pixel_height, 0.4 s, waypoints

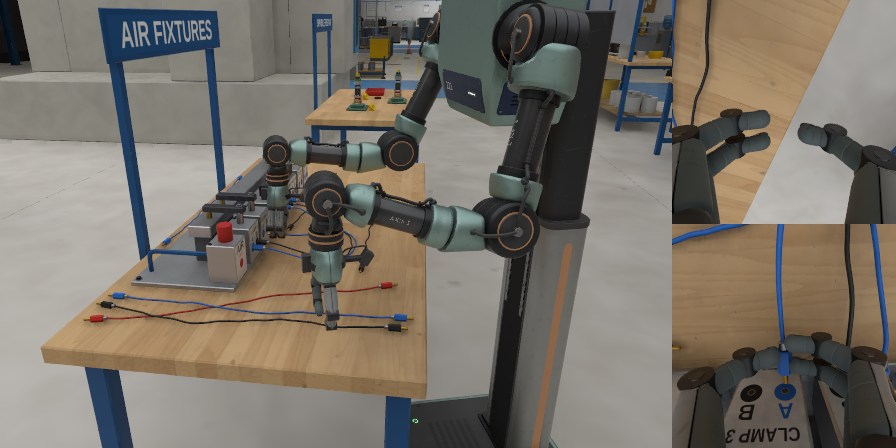R -154 549 1315, 0 100 -1, -15 -1 -99, 4, tips 0 -12 130, 12 9 131, -12 11 131. L -19 503 811, 0 100 0, 18 0 -98, 23, tips 0 21 129, 12 -20 130, -12 -20 131. Base. Camera 584, 0 37 93, 100 1 0

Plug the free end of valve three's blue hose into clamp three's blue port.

R273234034500500500496t500525479i500479485m500477485 L326319080500500500499t500500500i500500500m500499500 B500500500
